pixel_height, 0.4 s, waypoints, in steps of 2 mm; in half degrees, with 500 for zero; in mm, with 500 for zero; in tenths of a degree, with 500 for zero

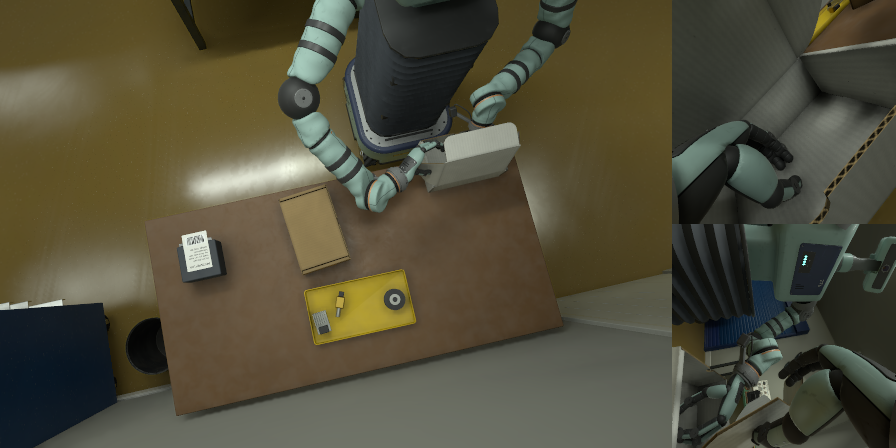R 255 1084 322, 80 58 15, 31 -60 74, 56, tips 11 3 104, 18 71 105, 4 71 105. L 378 1243 367, -9 99 -5, -9 5 100, 18, tips 13 -28 102, 17 -58 105, 4 -58 104. Base. Camera 1975, 0 99 14, 100 0 0

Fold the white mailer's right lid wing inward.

R450153446496513500491t503510500i500500500 L461159361501500500508t500508502i501499501m500499502 B500500500
